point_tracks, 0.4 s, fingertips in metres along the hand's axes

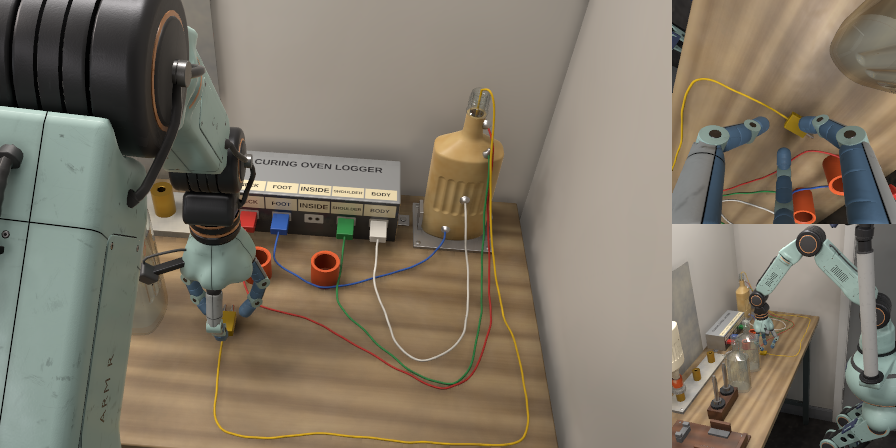R -148 121 899, -4 76 65, 4 -64 76, 40, tips 0 -28 147, 24 14 147, -24 14 147. Base. Camera 776, 3 -71 -71
0: (216.5, 247.0, 0.822)
1: (219.8, 331.1, 0.877)
2: (227.1, 297.5, 0.922)
3 thumb: (0.000, -0.028, 0.147)
4 index: (0.024, 0.014, 0.147)
5 middle: (-0.024, 0.014, 0.147)
base: (0.000, 0.000, 0.000)

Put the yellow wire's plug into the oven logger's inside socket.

0: (213.9, 260.2, 0.843)
1: (217.0, 341.6, 0.897)
2: (224.7, 308.2, 0.943)
5 middle: (-0.025, 0.014, 0.147)
